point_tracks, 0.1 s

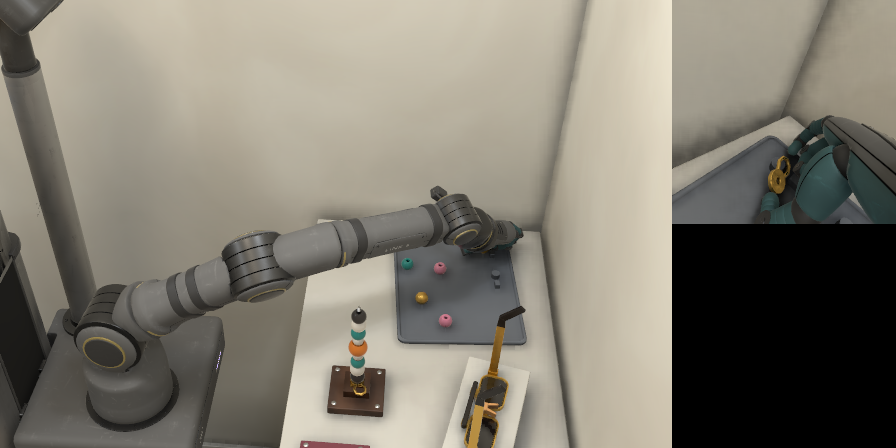R 264 42 1495, -9 43 90, 96 -19 18, 30, tips 13 10 91, 13 69 91, 5 36 62. Base. Camera 1824, 0 -76 -65
0: (505.3, 217.2, 1.387)
1: (473.5, 250.1, 1.490)
2: (500.4, 244.4, 1.499)
3: (0.013, 0.010, 0.091)
4: (0.013, 0.069, 0.091)
5: (0.005, 0.036, 0.062)
base: (0.000, 0.000, 0.000)

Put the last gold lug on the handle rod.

0: (505.3, 217.2, 1.387)
1: (474.9, 249.7, 1.490)
2: (499.1, 244.6, 1.499)
3: (0.013, 0.016, 0.091)
4: (0.013, 0.064, 0.092)
